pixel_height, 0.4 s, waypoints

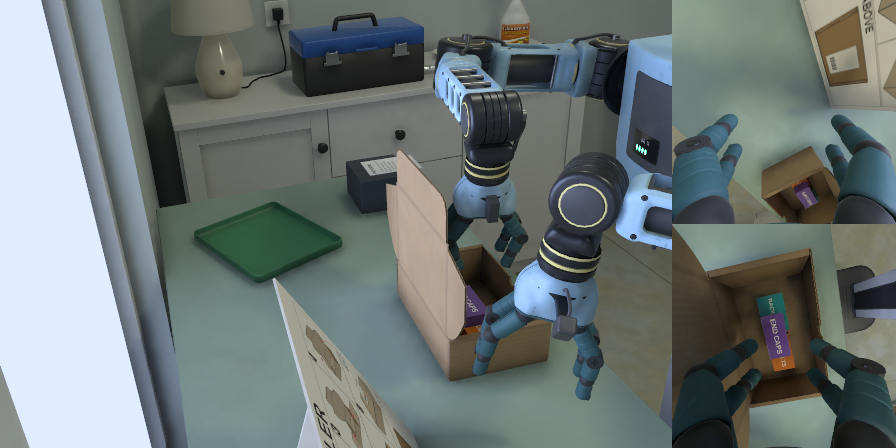R 179 526 893, -1 99 14, 100 0 5, 53, tips 19 -35 131, 19 35 131, -19 35 131, -19 -34 131. L 190 521 629, -17 98 4, -96 -18 21, 98, tips 19 58 132, 19 -56 132, -19 -56 132, -19 56 132. Base. Camera 661, -3 46 89, 100 6 0

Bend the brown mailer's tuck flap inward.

R479252135500500500501t500500500i500501500m500501500r500499500 L532365140500500500514t500508499i500491499m500490499r500510499 B500500500
